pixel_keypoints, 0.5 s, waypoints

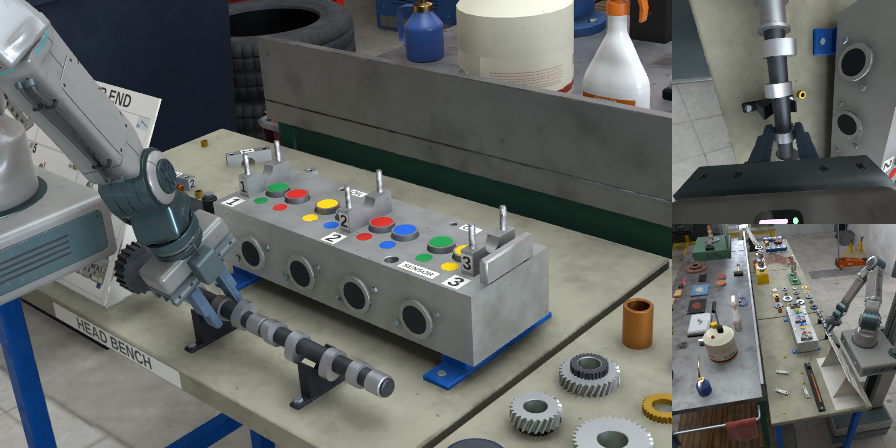R -143 105 1338, 36 68 64, 61 -69 39, 30. Base. Camera 712, -9 -90 -43

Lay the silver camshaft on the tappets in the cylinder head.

R387337502417458503436426500 B500500500
